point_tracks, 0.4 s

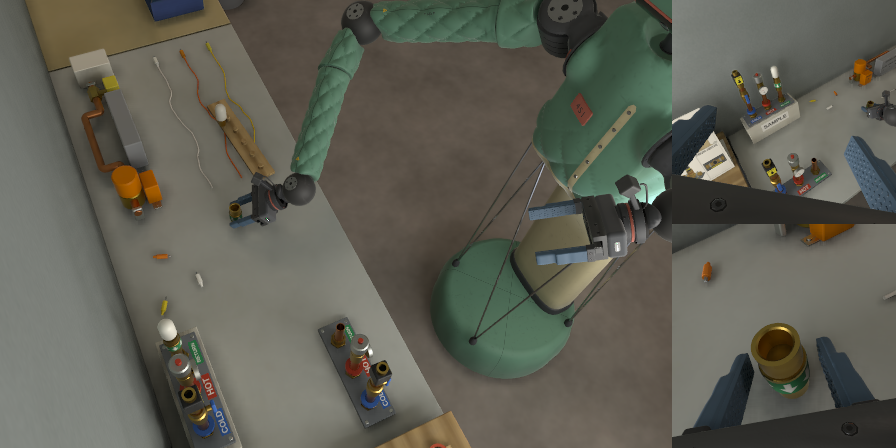R -278 -27 1732, -87 31 38, -9 -86 51, 55. L 331 17 1022, -95 15 29, 15 -58 80, 110. Base. Camera 1523, 6 -51 -86
0: (270.3, 199.1, 1.686)
1: (234.1, 225.0, 1.713)
2: (234.0, 201.9, 1.751)
10: (618.4, 222.7, 0.987)
11: (534.9, 210.8, 1.073)
12: (543.4, 258.5, 0.970)
base: (0.000, 0.000, 0.000)

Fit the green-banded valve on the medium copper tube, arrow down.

0: (270.0, 199.0, 1.686)
1: (233.9, 220.1, 1.721)
2: (233.8, 206.5, 1.743)
10: (618.3, 222.6, 0.987)
11: (534.7, 210.7, 1.074)
12: (543.2, 258.4, 0.970)
